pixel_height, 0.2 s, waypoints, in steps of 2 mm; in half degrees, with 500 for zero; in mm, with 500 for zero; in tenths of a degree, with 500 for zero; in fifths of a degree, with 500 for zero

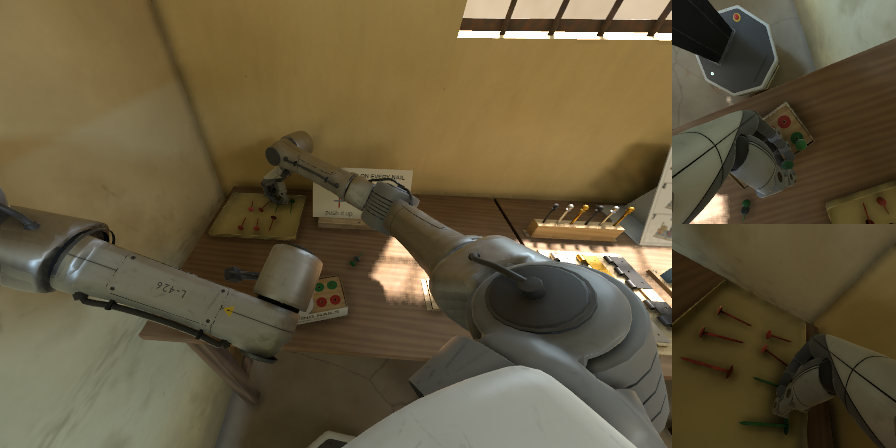R -195 552 694, 11 99 -6, -93 12 34, 0, tips 19 44 123, 19 60 124, 7 47 80, -11 43 71. L -104 480 330, -17 46 87, -9 -89 45, 11, tips 16 -36 134, 26 -63 135, 7 -63 135, -11 -47 61. Base. Head -34 43. Camera 1392, 0 69 73, 100 0 0

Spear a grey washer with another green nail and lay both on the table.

R279202420t500505497i500496497m500500496r500500497 L289278454486500497509t499504500i500495500m500496500r500501506 B500500500
